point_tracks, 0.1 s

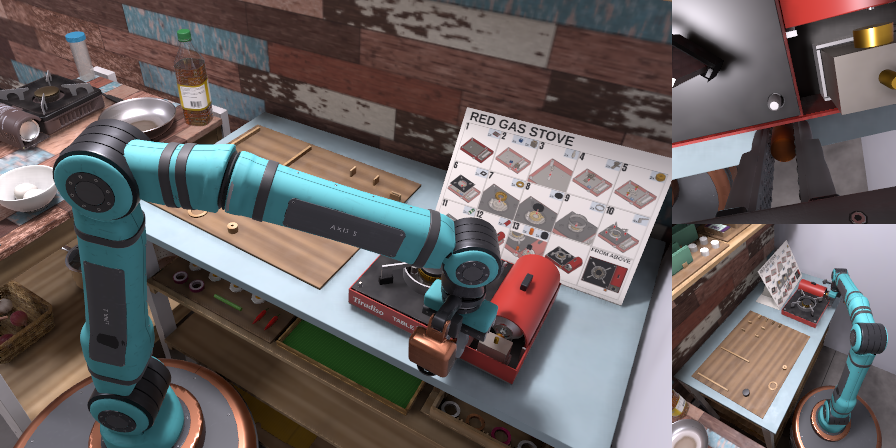R 205 215 963, 1 77 64, 82 35 -44, 17. Camera 830, 0 -77 -64
0: (460.4, 298.5, 0.886)
1: (441.8, 340.3, 0.971)
2: (460.9, 349.7, 0.955)

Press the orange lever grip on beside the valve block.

0: (459.4, 304.8, 0.896)
1: (444.8, 347.6, 0.977)
2: (455.3, 352.8, 0.969)
